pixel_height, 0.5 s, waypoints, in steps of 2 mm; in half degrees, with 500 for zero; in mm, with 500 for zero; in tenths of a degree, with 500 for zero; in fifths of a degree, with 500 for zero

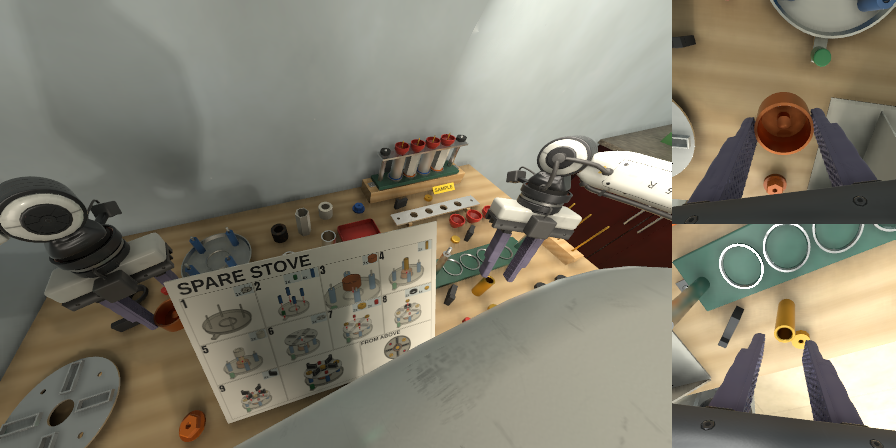R 361 448 250, -7 95 -30, 98 0 -22, 40. L -317 435 159, 6 99 -8, 84 -1 54, 57. Base. Head -24 49. Camera 1367, 0 75 66, 100 0 0

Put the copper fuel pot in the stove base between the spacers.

R496271459 L175252492500500500490 B500500500
